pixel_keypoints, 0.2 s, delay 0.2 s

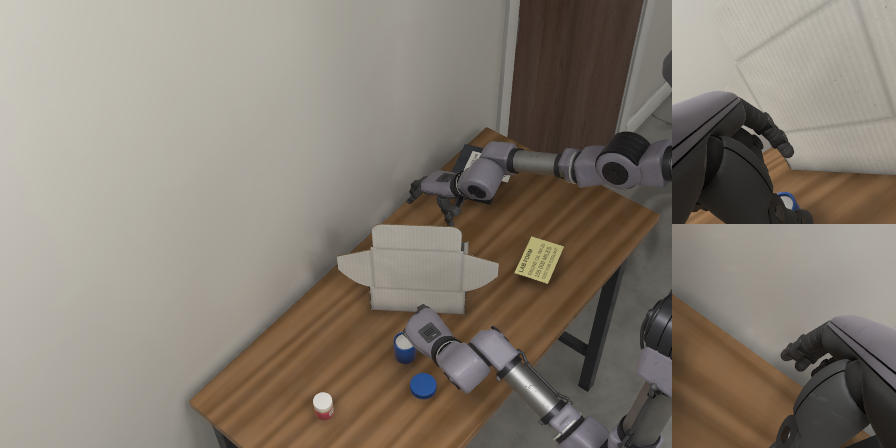R 232 -33 2183, -3 58 81, -75 -55 36, 96, tips 15 -12 123, 26 105 124, 5 106 125, -16 106 122, -40 102 103. L 195 224 1904, -1 22 97, 56 81 -18, 32, tips 15 -14 124, 23 -78 126, 5 -44 74, -11 -40 66, -27 -37 60. Base. Camera 1702, -8 -65 -75

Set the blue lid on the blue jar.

R600433500t500500500i500500500m500500500r500500500 L589658501598708489575687494t500500500i500499500m500500500r500500500l500500500
